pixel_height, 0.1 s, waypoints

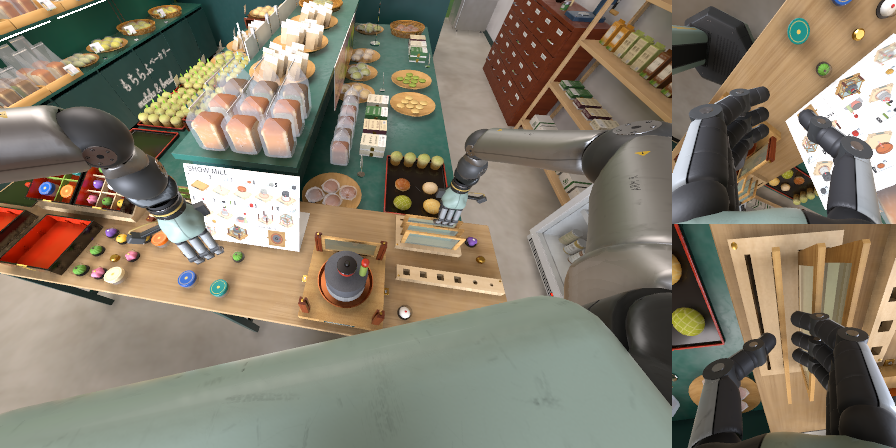R 396 685 482, 0 100 -8, -16 -8 -98, 16, tips 0 -18 145, 23 16 147, 0 16 147, -23 16 146. L -321 495 265, 1 100 -1, -52 1 86, 31, tips 0 25 145, 23 -24 146, 0 -24 146, -23 -23 146. Base. Camera 803, 0 83 55, 100 0 0

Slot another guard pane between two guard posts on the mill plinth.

R440218107500499500489t500506500i500494500m500494500r500495500 L206244307500500500501t500500500i500500500m500499501r500501500
